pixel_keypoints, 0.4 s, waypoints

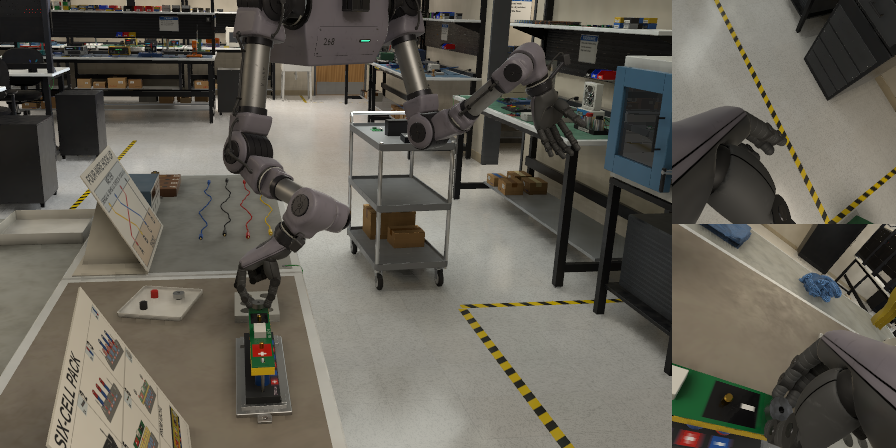R -156 155 1448, -2 96 29, -99 -6 15, 20, tips 15 29 124, 22 64 126, 5 64 125, -12 43 55, -28 40 51. L 584 -212 1742, 52 75 -42, -12 -42 -90, 96, tips 15 12 123, 26 -105 124, 5 -106 125, -16 -106 122, -40 -102 103. Base. Camera 672, 2 -96 -29

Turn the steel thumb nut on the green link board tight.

R421528500434612500411611499t500498500i500500499m500501500r500499501l500499500 L707319500742349500734387500t500500500 B500500500
